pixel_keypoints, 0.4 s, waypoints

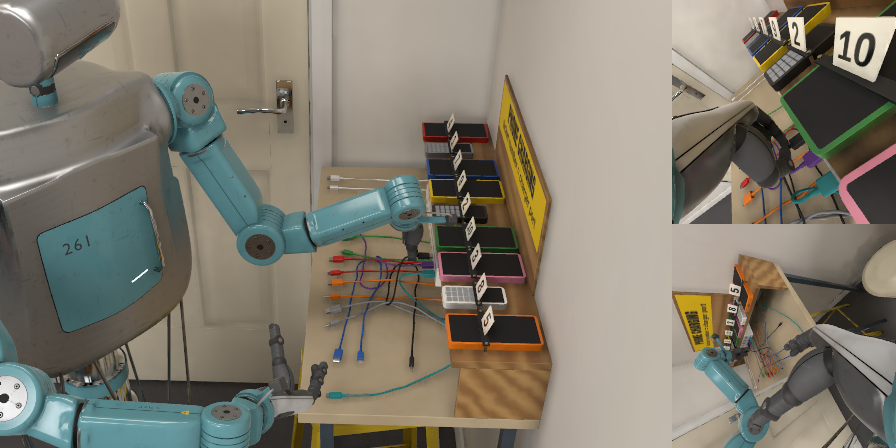R -59 198 1260, 8 -72 69, 58 60 55, 96, tips 15 -12 123, 21 106 124, 4 106 125. L 159 68 1669, 8 87 49, -2 50 -87, 0, tips 15 -38 107, 19 -52 109, 7 -45 63. Base. Camera 1072, 0 -83 -56

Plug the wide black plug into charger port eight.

R453789500t500500500 L580472499582553498581542501t505481487i504517486m500500500 B500501500
